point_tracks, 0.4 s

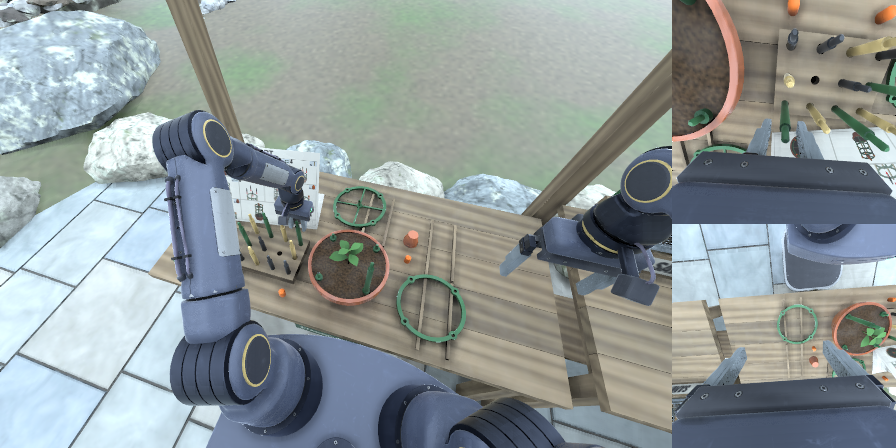R 346 88 450, 0 58 81, -96 -23 16, 110. L -129 6 915, 0 58 81, -96 -23 16, 36. Base. Camera 900, 0 -58 -81
0: (601.6, 237.1, 0.352)
1: (587.4, 286.5, 0.439)
2: (502.3, 266.3, 0.460)
10: (292.2, 201.9, 0.818)
11: (289.1, 222.9, 0.920)
12: (304.6, 226.6, 0.911)
base: (0.000, 0.000, 0.000)

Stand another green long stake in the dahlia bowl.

0: (601.6, 237.2, 0.352)
1: (587.4, 286.6, 0.439)
2: (502.2, 266.4, 0.460)
10: (293.6, 208.8, 0.843)
11: (290.5, 228.5, 0.946)
12: (305.5, 232.2, 0.937)
